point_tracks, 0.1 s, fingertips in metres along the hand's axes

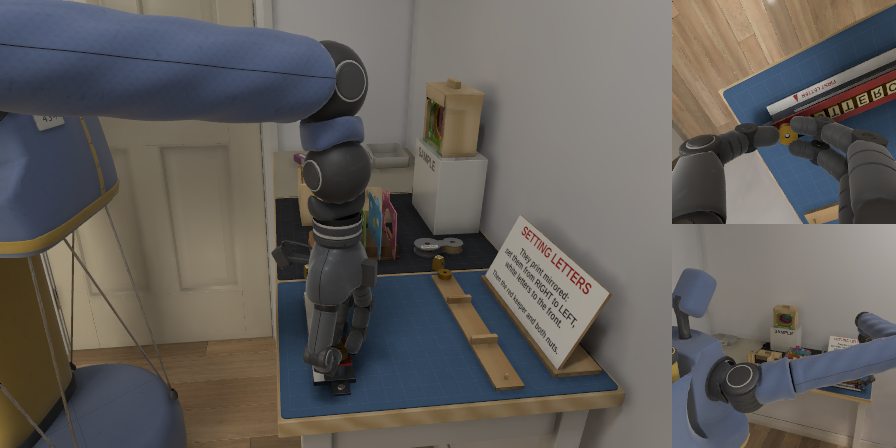R 2 178 683, 0 91 41, 37 -38 85, 11, tips 0 -17 157, 15 16 159, -15 17 159. Base. Camera 481, 0 -91 -41
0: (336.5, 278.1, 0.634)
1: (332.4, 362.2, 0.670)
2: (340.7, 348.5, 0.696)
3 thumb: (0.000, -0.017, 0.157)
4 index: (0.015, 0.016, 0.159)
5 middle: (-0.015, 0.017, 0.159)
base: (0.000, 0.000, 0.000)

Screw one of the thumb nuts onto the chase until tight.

0: (335.7, 278.1, 0.635)
1: (330.3, 358.5, 0.678)
2: (341.0, 351.8, 0.690)
3 thumb: (0.000, -0.003, 0.150)
4 index: (0.015, 0.004, 0.154)
5 middle: (-0.015, 0.004, 0.153)
